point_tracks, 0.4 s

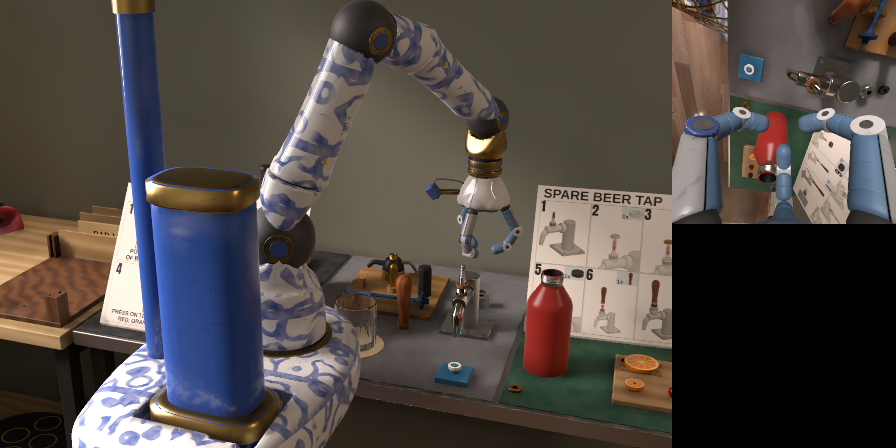R 264 52 1552, 1 94 33, 60 -27 75, 36, tips 0 -26 133, 22 13 132, -22 13 133. Base. Camera 786, -1 -94 -34
0: (482.9, 188.8, 1.513)
1: (472.4, 256.3, 1.531)
2: (487.0, 247.3, 1.573)
3: (0.000, -0.026, 0.133)
4: (0.022, 0.013, 0.132)
5: (-0.022, 0.013, 0.133)
base: (0.000, 0.000, 0.000)

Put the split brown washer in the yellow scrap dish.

0: (465.5, 203.2, 1.577)
1: (456.3, 268.0, 1.595)
2: (469.3, 258.5, 1.639)
4: (0.023, 0.012, 0.133)
5: (-0.023, 0.013, 0.133)
